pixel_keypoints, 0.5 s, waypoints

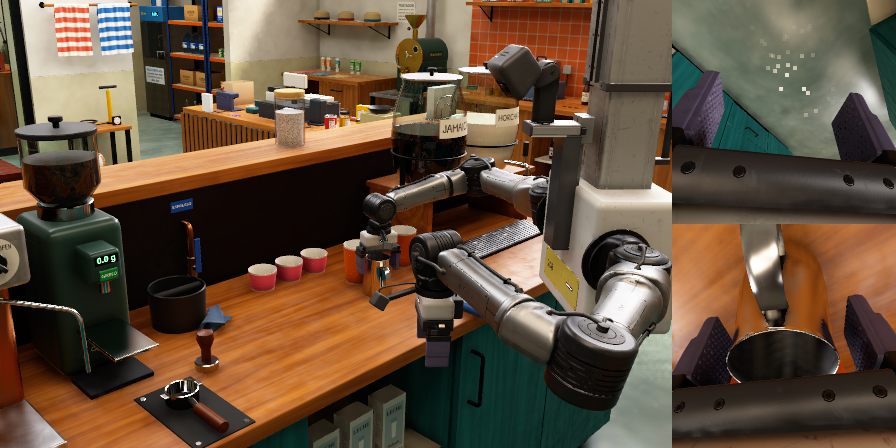R 119 120 1994, -1 95 31, -93 10 -34, 94. L 169 213 1236, 0 95 31, -2 -31 95, 94. Base. Camera 815, 1 -95 -31

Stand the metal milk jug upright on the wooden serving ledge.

R542506501552563498528567505 L598585500 B500500500
